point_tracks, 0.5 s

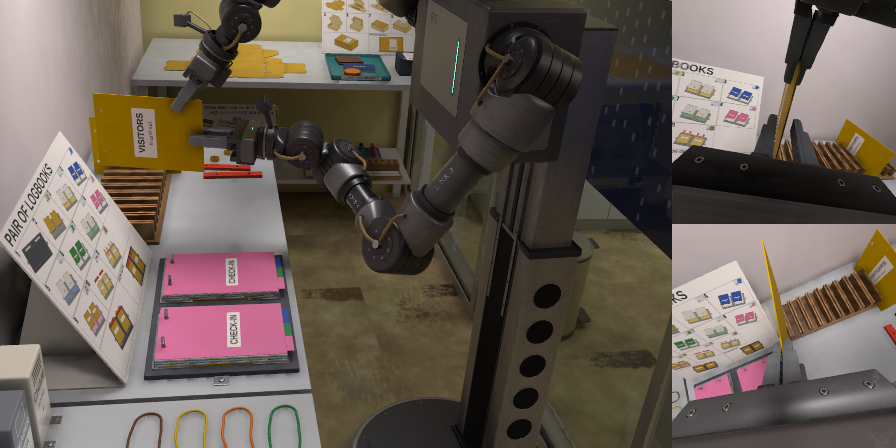R -299 -227 1415, -61 69 39, 6 -45 89, 1. L -269 -168 1444, -100 -7 3, 6 -45 89, 20. Base. Camera 1616, 5 -89 -46
0: (212.2, 54.4, 1.368)
1: (176.4, 105.1, 1.405)
2: (179.1, 101.7, 1.424)
10: (258.1, 140.5, 1.441)
11: (198.9, 132.7, 1.462)
12: (194.3, 139.9, 1.426)
base: (0.000, 0.000, 0.000)

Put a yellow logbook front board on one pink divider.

0: (212.3, 54.4, 1.368)
1: (176.5, 105.0, 1.406)
2: (179.1, 101.8, 1.423)
10: (258.3, 140.3, 1.440)
11: (198.0, 134.2, 1.453)
12: (195.7, 137.8, 1.434)
